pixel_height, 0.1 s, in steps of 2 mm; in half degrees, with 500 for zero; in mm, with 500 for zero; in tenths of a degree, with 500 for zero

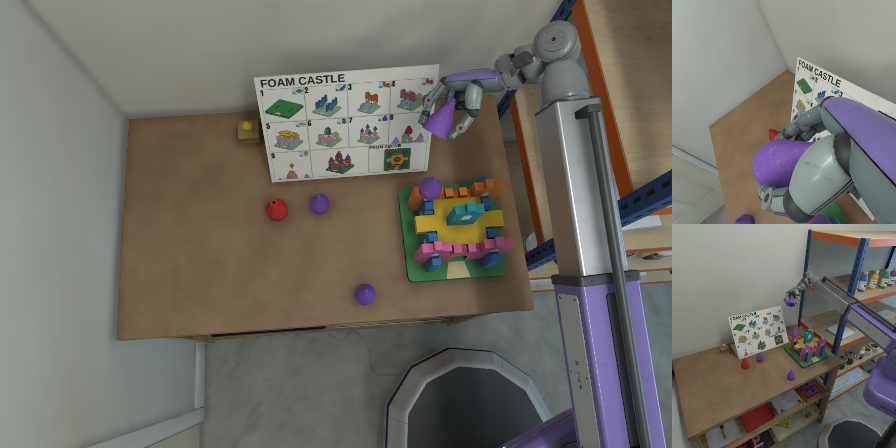R 189 794 423, -43 53 -73, -74 25 62, 45, tips 15 18 122, 24 78 123, 6 78 123, -8 28 64, -17 31 56. Base. Camera 2004, 0 96 28, 100 0 0

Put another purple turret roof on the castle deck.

R445129598516498490485t501511498i499495500m500494499r500500499l501500501
